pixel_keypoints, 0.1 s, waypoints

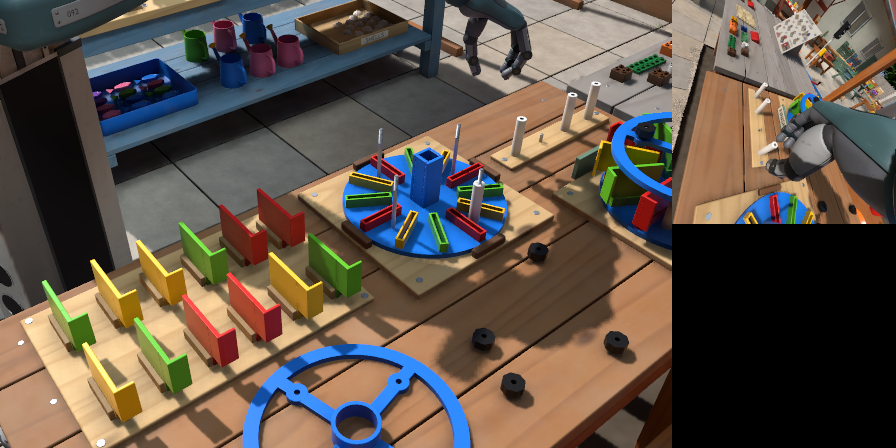R 246 -247 1132, 0 77 64, 100 1 -1, 30, tips 15 24 124, 21 69 126, 4 69 125. Base. Camera 680, 0 -77 -64

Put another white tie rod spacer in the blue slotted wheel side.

R680163496650273497686273497t500500500i500501500m500501500 B500500500
